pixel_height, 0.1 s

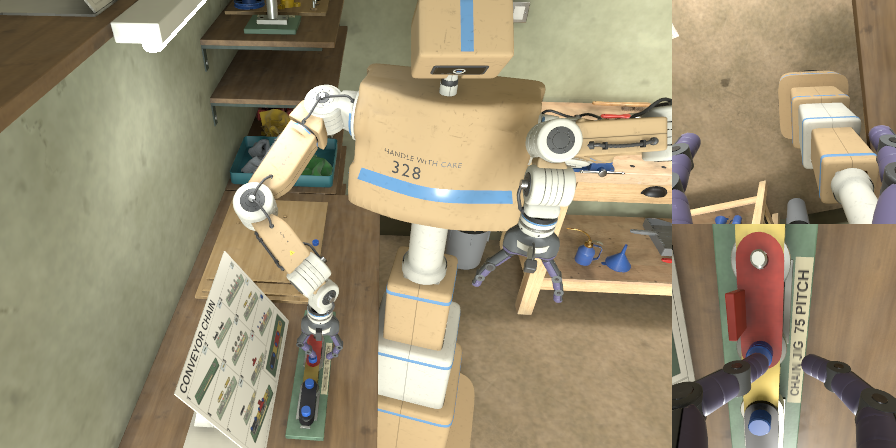R -44 1091 832, -1 100 0, 100 1 -7, 25, tips 0 -20 144, 0 21 147. L 340 716 698, 0 100 0, -96 0 28, 126, tips 0 75 146, 0 -74 147. Base. Camera 1160, 0 63 78, 100 0 0

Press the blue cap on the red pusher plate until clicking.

R320355061500500498503t500497503i500500500 L516287444500500500500 B500500500
